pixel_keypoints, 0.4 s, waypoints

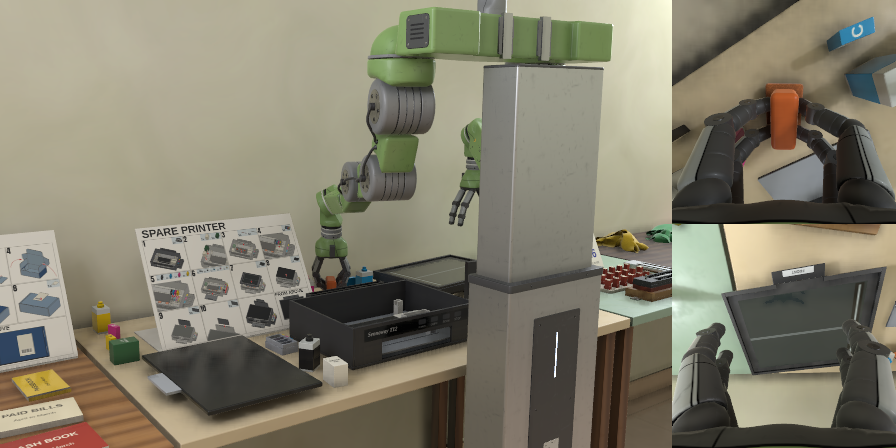R 414 -15 2160, 0 99 17, -83 10 -56, 126, tips 18 -74 147, 18 74 147, -18 74 147, -18 -74 147. L -15 174 2093, -1 95 33, 100 -1 7, 21, tips 19 18 145, 18 -18 145, -18 -18 145, -18 18 145. Base. Camera 567, 0 -99 -17

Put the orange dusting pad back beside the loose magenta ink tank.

R638431500653488500618494500 L494532500499590500490590500t500467480i500548464m500548465r500453468 B500500500
